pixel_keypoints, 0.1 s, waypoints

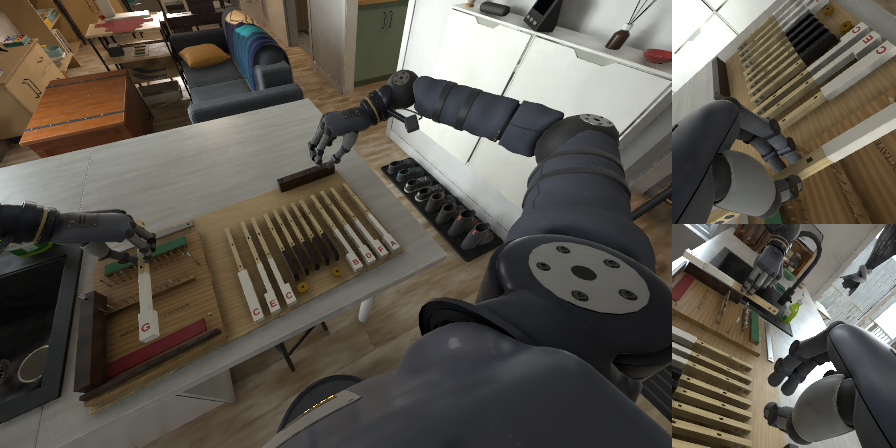R -26 -145 580, -41 66 63, -86 -5 -51, 13, tips 15 33 125, 24 61 125, 7 61 125, -10 41 66, -22 39 60. L -403 68 510, 3 60 80, -87 41 -27, 6, tips 15 -36 124, 24 -57 125, 6 -58 125, -10 -43 56, -22 -42 51. Base. Camera 1500, 0 -62 -79

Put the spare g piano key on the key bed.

R511334501493407498484404504t500501500i500499500m500499500r500500500l501500500 L244497499288553500299547497t501486495i498508497m500506497r500501501l500500500 B500500499
